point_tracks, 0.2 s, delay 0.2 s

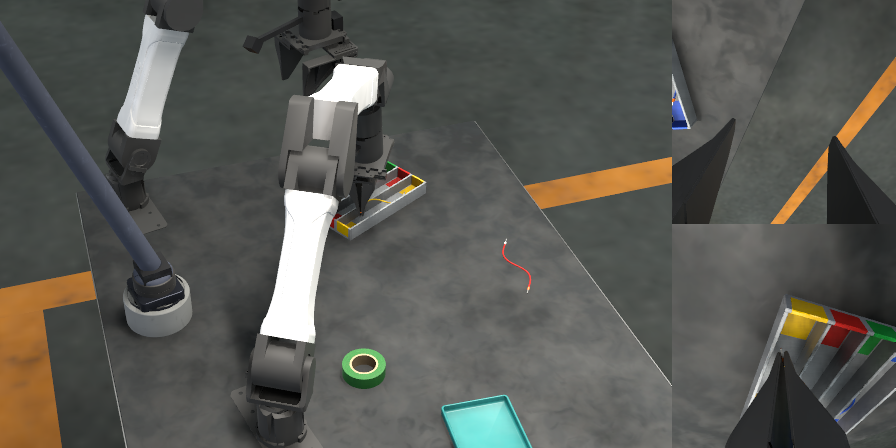R 42 -25 1847, 6 68 74, -96 -15 22, 2. L -72 -249 1987, 2 78 63, -51 -53 68, 75. Camera 1152, -2 -79 -61
0: (357.1, 155.7, 1.759)
1: (366.9, 209.0, 1.844)
2: (353.9, 207.0, 1.849)
10: (291.3, 22.4, 1.912)
11: (281.7, 70.9, 2.019)
12: (307.6, 94.7, 1.955)

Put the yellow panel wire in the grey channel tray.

0: (357.3, 155.5, 1.761)
1: (366.8, 207.9, 1.848)
2: (355.1, 206.1, 1.852)
10: (291.4, 22.4, 1.912)
11: (281.9, 70.9, 2.019)
12: (307.7, 94.7, 1.955)
